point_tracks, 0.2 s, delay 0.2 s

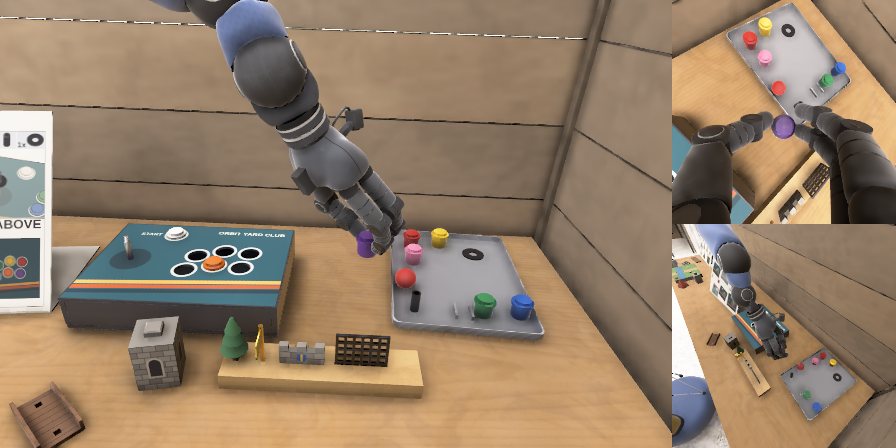R 47 10 640, 45 66 60, 67 20 -72, 27, tips 0 -26 177, 15 23 178, -15 25 178. Base. Camera 443, 3 -88 -47
0: (329.6, 168.0, 0.568)
1: (356.3, 226.5, 0.657)
2: (380.0, 233.3, 0.623)
3: (0.000, -0.026, 0.177)
4: (0.015, 0.023, 0.178)
5: (-0.015, 0.025, 0.178)
base: (0.000, 0.000, 0.000)

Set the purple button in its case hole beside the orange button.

0: (256.6, 164.4, 0.569)
1: (290.9, 222.0, 0.660)
2: (311.6, 226.7, 0.633)
3: (0.000, -0.024, 0.176)
4: (0.015, 0.022, 0.178)
5: (-0.015, 0.022, 0.177)
